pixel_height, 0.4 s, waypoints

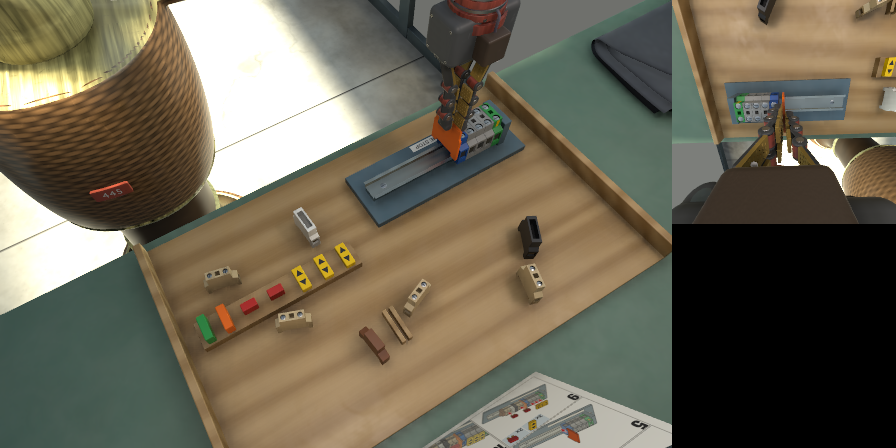R 137 519 471, 0 100 0, -86 0 -51, 3. Camera 644, -4 87 50, 100 5 0

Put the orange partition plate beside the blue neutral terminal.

R450116119501500499497
